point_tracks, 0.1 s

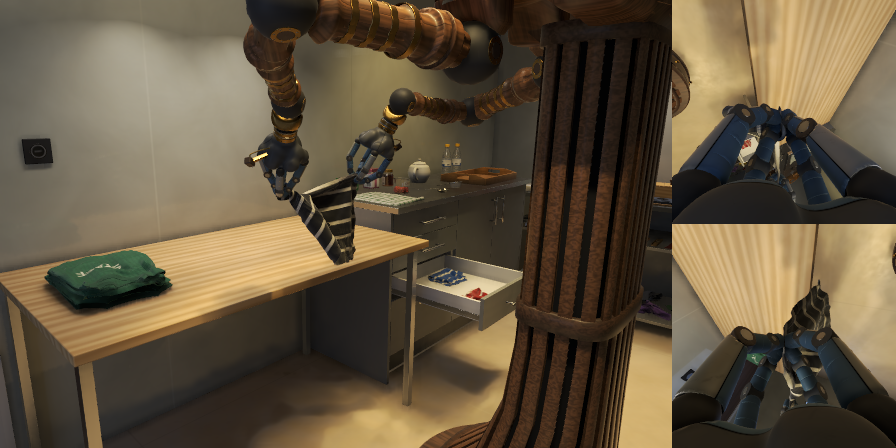R 69 -150 1559, -49 81 31, -2 35 -94, 1, tips 0 -10 174, 11 1 174, 2 10 174, -10 -1 173. L -157 -99 1332, -16 69 71, -99 -14 -9, 0, tips 0 6 182, 13 -3 175, 5 -12 184, -9 -3 181. Base. Camera 1319, 0 -98 -22
0: (374.7, 145.8, 1.522)
1: (355.9, 176.5, 1.569)
2: (356.0, 178.2, 1.550)
3: (0.000, -0.010, 0.174)
4: (0.011, 0.001, 0.174)
5: (0.002, 0.010, 0.174)
6: (-0.010, -0.001, 0.173)
10: (282.3, 154.0, 1.247)
11: (275.4, 187.2, 1.332)
12: (282.5, 188.2, 1.333)
13: (0.000, 0.006, 0.182)
14: (0.013, -0.003, 0.175)
15: (0.005, -0.012, 0.184)
16: (-0.009, -0.003, 0.181)
base: (0.000, 0.000, 0.000)

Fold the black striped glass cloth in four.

0: (374.2, 146.1, 1.525)
1: (355.4, 176.9, 1.572)
2: (355.6, 178.5, 1.553)
3: (0.000, 0.011, 0.158)
4: (-0.021, 0.000, 0.148)
5: (0.000, -0.024, 0.146)
6: (0.022, 0.000, 0.147)
10: (281.8, 154.3, 1.250)
11: (275.0, 187.5, 1.334)
12: (282.1, 188.5, 1.336)
13: (0.000, -0.033, 0.154)
14: (-0.023, 0.000, 0.146)
15: (0.000, 0.043, 0.137)
16: (0.039, 0.000, 0.137)
base: (0.001, 0.000, 0.000)
